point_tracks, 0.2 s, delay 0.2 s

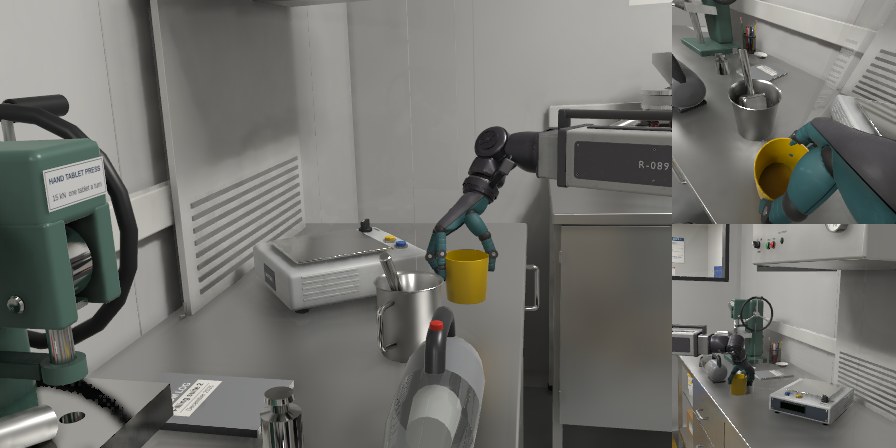R 226 78 1249, 20 96 -18, -98 20 -1, 69, tips 15 5 122, 21 91 122, 4 88 123, -12 85 120, -28 86 105. Camera 1315, -6 -97 -22
0: (448.5, 201.9, 1.272)
1: (489.4, 262.5, 1.250)
2: (439.2, 272.9, 1.249)
3: (0.015, 0.005, 0.122)
4: (0.021, 0.091, 0.122)
5: (0.004, 0.088, 0.123)
6: (-0.012, 0.085, 0.120)
7: (-0.028, 0.086, 0.105)

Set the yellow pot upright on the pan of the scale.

0: (421.5, 174.1, 1.326)
1: (452.8, 233.6, 1.296)
2: (412.0, 240.6, 1.308)
3: (0.017, 0.033, 0.118)
4: (0.021, 0.077, 0.123)
5: (0.004, 0.082, 0.122)
6: (-0.012, 0.083, 0.120)
